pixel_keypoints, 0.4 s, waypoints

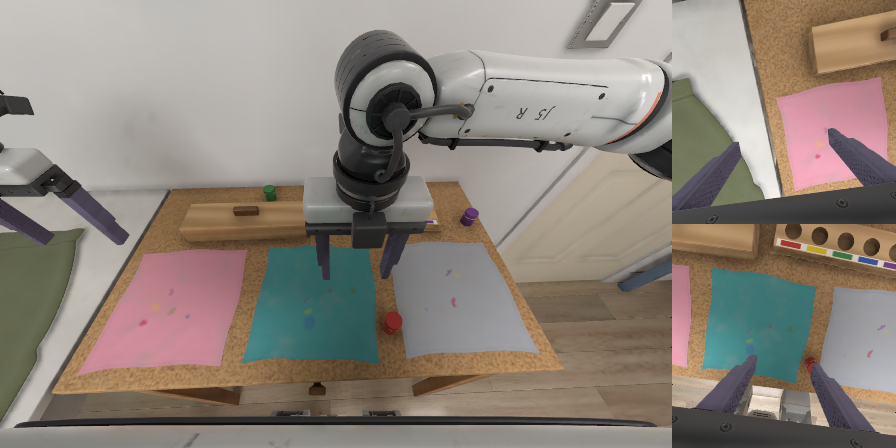R 31 70 369, -1 64 77, 100 -1 2, 80. L -459 22 426, 0 64 77, 100 0 0, 128. Base. Head 0 50. Camera 1294, 0 -64 -77

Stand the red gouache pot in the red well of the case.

R566546565524607549575604549 L176440500286517500205517500 B500500500 E501500
